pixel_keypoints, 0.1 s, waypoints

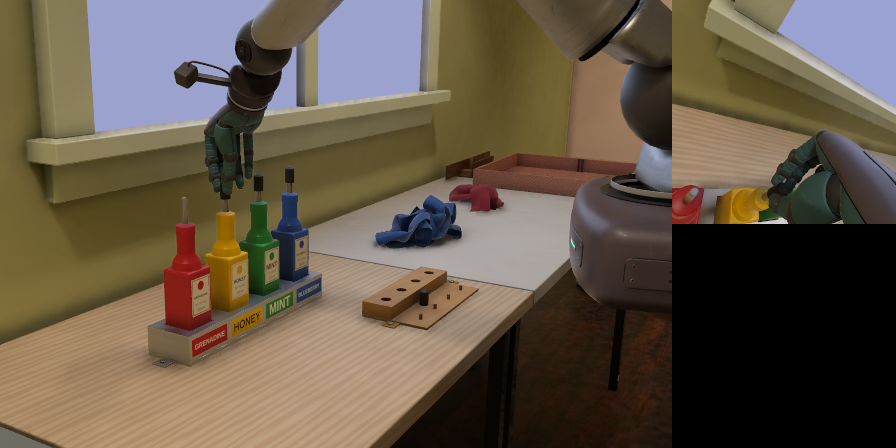R -171 -61 1161, -2 97 24, -51 -22 84, 7, tips 15 35 125, 22 57 126, 4 57 126, -13 50 122, -28 53 110. Base. Camera 458, 1 -97 -24

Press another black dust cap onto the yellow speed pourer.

R387322501390442503386438498t503511497i499491497m500496498r500501500l500500500 B499500500
